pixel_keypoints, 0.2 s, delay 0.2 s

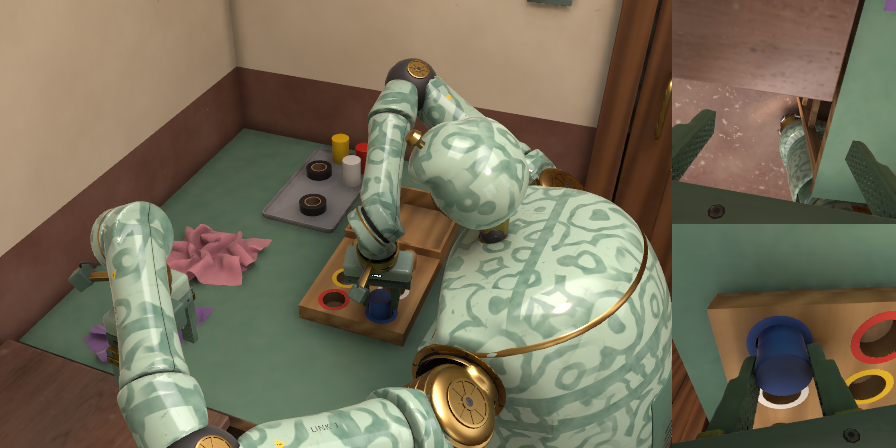R 78 134 1320, 8 64 76, -98 -10 18, 40. L -230 183 990, 3 80 59, 47 -54 70, 110. Base. Camera 955, -3 -80 -59

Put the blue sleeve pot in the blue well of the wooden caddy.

R540550503556614504528609503 L309604501 B500500500
